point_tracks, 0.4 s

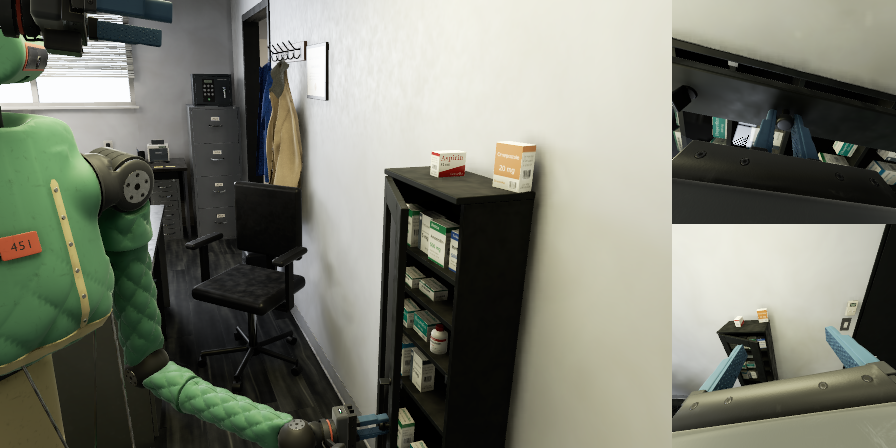R -211 -233 591, 91 0 41, 41 10 -91, 110. L 112 477 1203, 96 -7 26, -1 96 27, 22. Camera 1591, 1 -96 -28
0: (36.2, 5.9, 0.541)
1: (150.2, 37.2, 0.650)
2: (160.0, 9.0, 0.532)
10: (333.4, 432.0, 1.172)
11: (381.6, 430.5, 1.209)
12: (382.2, 415.6, 1.198)

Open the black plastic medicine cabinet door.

0: (37.0, 5.8, 0.542)
1: (150.7, 37.2, 0.651)
2: (160.6, 8.9, 0.533)
10: (293.3, 424.5, 1.197)
11: (342.2, 422.6, 1.230)
12: (342.3, 411.0, 1.221)
